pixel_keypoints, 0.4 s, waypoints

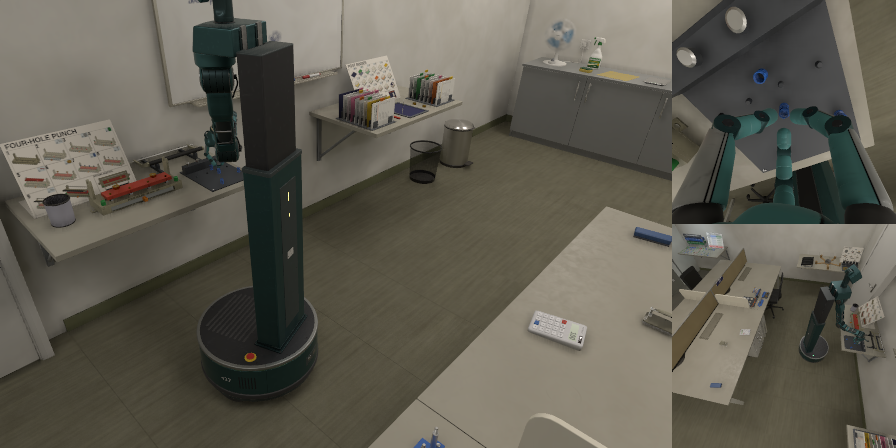R -543 -279 2180, -2 85 52, 98 12 -16, 19, tips 0 -18 153, 15 9 152, -16 9 152. Base. Camera 950, 2 -86 -52

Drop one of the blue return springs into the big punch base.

R380380506t500501500i500500500m499500499 B500500500
